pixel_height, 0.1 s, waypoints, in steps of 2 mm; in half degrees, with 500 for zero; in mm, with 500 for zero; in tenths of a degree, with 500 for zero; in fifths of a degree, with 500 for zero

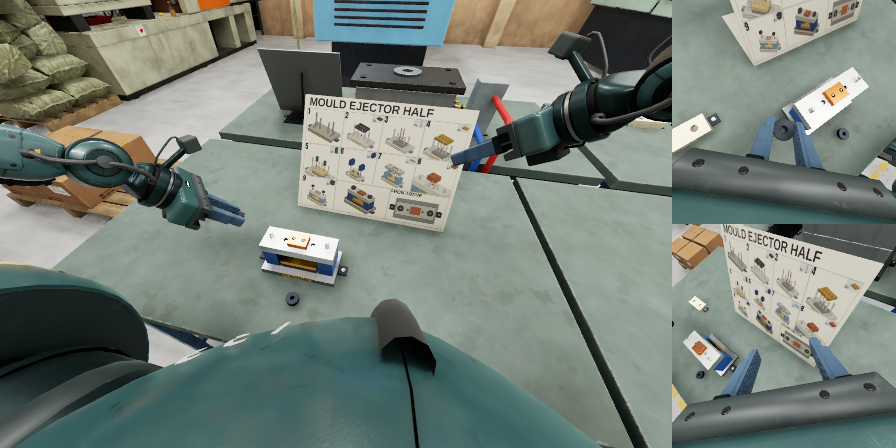R 242 210 355, -39 71 59, 84 1 54, 68. L -211 337 323, 52 80 31, 52 0 -85, 26. Base. Head 13 48. Camera 1336, 0 75 66, 100 0 0

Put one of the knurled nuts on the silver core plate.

R472151563 L263220499500527500474 B500500500 E497500
